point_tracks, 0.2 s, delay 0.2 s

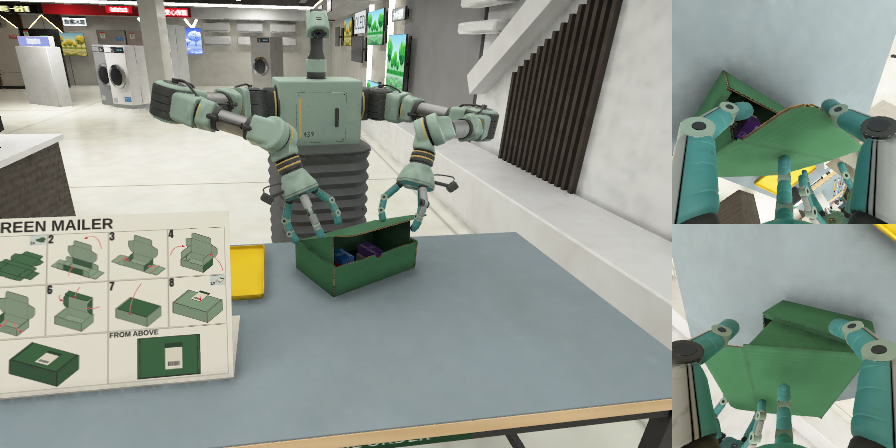R -45 14 1012, 39 91 11, -13 -7 99, 111, tips 0 -64 147, 55 32 147, -55 32 147. L 172 -4 1062, -27 96 -3, 33 6 -94, 88, tips 0 55 147, 41 -24 147, -47 -27 146. Base. Camera 553, 2 -92 -39
0: (296.0, 182.3, 0.998)
1: (318.7, 231.5, 0.947)
2: (314.1, 226.8, 1.077)
3: (0.000, -0.064, 0.147)
4: (0.055, 0.032, 0.147)
5: (-0.055, 0.032, 0.147)
10: (416.5, 175.2, 1.065)
11: (415.0, 222.7, 1.011)
12: (393.8, 220.1, 1.113)
13: (0.000, 0.055, 0.147)
14: (0.041, -0.024, 0.147)
15: (-0.047, -0.027, 0.146)
base: (0.000, 0.000, 0.000)

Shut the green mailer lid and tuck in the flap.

0: (296.0, 182.3, 0.998)
1: (318.7, 231.4, 0.947)
2: (314.2, 226.7, 1.077)
4: (0.056, 0.033, 0.147)
10: (416.4, 175.1, 1.065)
11: (413.5, 222.4, 1.017)
12: (394.9, 220.1, 1.107)
13: (0.000, 0.050, 0.146)
14: (0.041, -0.023, 0.147)
15: (-0.041, -0.023, 0.146)
base: (0.000, 0.000, -0.001)
